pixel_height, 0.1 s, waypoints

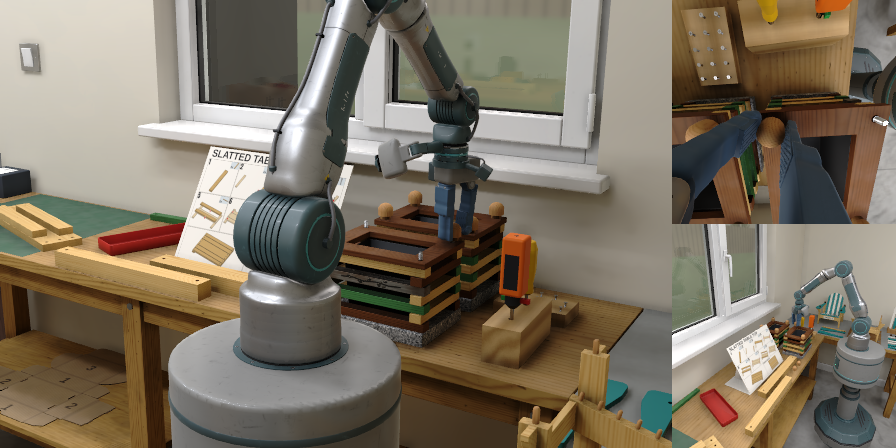R 217 460 1607, -1 100 0, -80 -1 -60, 30. Base. Camera 647, 0 27 96, 100 0 0

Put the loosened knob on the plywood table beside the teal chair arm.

R450231190499444500489 B500499500
